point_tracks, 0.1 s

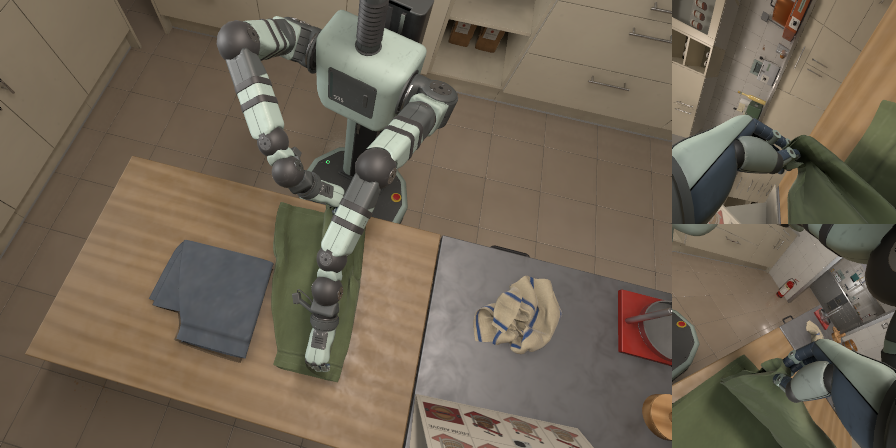R -13 -53 1052, -3 37 93, 100 9 0, 0, tips 13 41 101, 19 48 105, 4 50 105, -10 44 103. L -42 339 972, 10 70 71, 28 -70 66, 0, tips 18 -39 103, 19 -46 107, 4 -32 101, -10 -38 102. Base. Camera 1142, 3 -38 -93
0: (330.9, 181.5, 0.940)
1: (326.2, 202.6, 1.052)
2: (333.8, 203.3, 1.052)
3: (0.013, 0.041, 0.101)
4: (0.019, 0.048, 0.105)
5: (0.004, 0.050, 0.105)
6: (-0.010, 0.044, 0.103)
10: (310.9, 338.4, 0.887)
11: (319.0, 359.3, 0.979)
12: (316.5, 367.0, 0.966)
13: (0.018, -0.039, 0.103)
14: (0.019, -0.046, 0.107)
15: (0.004, -0.032, 0.101)
16: (-0.010, -0.038, 0.102)
base: (0.000, 0.000, 0.000)

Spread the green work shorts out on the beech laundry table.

0: (330.9, 181.4, 0.940)
1: (326.2, 202.5, 1.052)
2: (333.8, 203.2, 1.052)
3: (0.019, 0.071, 0.079)
4: (0.016, 0.024, 0.092)
5: (0.004, 0.037, 0.098)
10: (311.0, 337.9, 0.888)
11: (319.2, 358.9, 0.979)
12: (316.6, 366.5, 0.966)
13: (0.020, -0.075, 0.076)
14: (0.014, -0.014, 0.088)
15: (0.005, -0.027, 0.098)
16: (-0.010, -0.039, 0.102)
